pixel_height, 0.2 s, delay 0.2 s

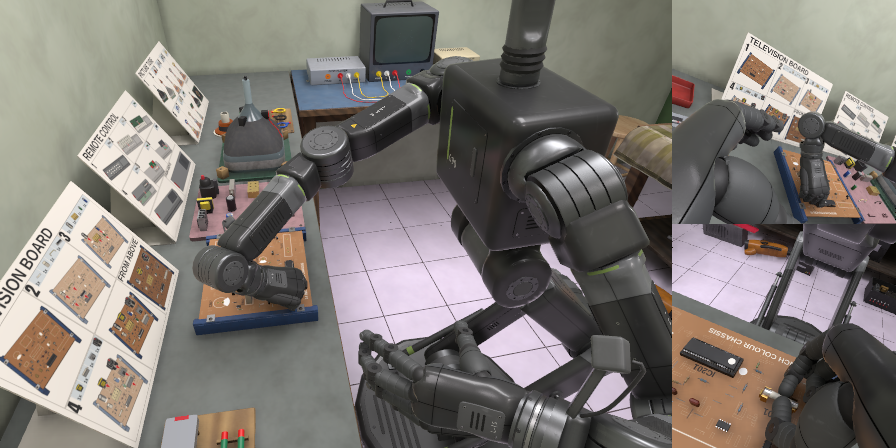R -111 661 640, -7 92 39, 98 0 18, 0, tips 19 37 106, 19 53 108, 7 45 63, -10 43 56, -22 42 51. L 90 404 324, -23 27 94, 97 7 22, 96, tips 15 12 123, 21 -106 124, 4 -106 125, -13 -107 122, -28 -104 102. Base. Camera 685, 0 60 80, 100 1 0

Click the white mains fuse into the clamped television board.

R285296020492499499500t501512494i503489492m500500500r500500500l501499500 L415335281500500500500t500500500i500500500m500500500 B500500500
